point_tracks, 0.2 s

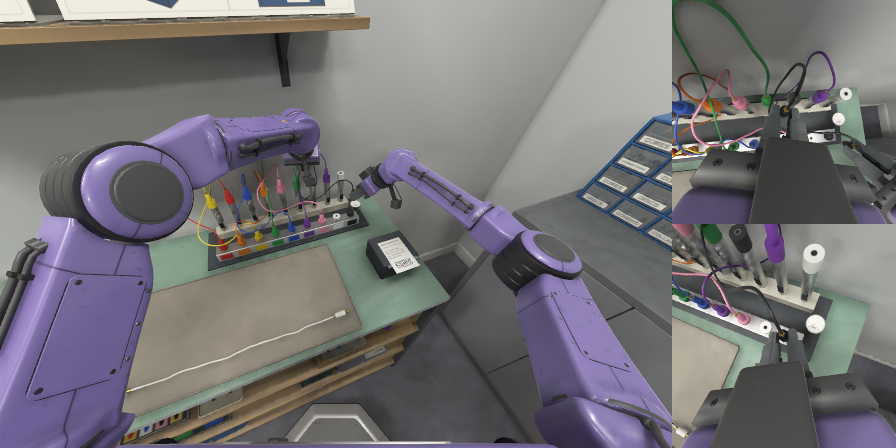R 66 -98 745, -48 26 84, 62 -57 54, 13. L -101 -176 689, -10 12 99, 99 -6 10, 13. Base. Head 0 46. Camera 620, 0 -70 -72
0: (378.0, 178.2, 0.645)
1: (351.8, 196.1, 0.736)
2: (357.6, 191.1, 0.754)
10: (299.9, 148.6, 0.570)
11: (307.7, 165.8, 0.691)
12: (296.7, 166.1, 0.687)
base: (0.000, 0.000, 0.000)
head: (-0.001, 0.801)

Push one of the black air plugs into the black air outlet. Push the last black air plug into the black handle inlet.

0: (375.9, 185.6, 0.670)
1: (351.6, 200.5, 0.765)
2: (355.1, 197.5, 0.776)
10: (308.4, 148.8, 0.605)
11: (312.4, 163.7, 0.725)
12: (306.2, 164.2, 0.723)
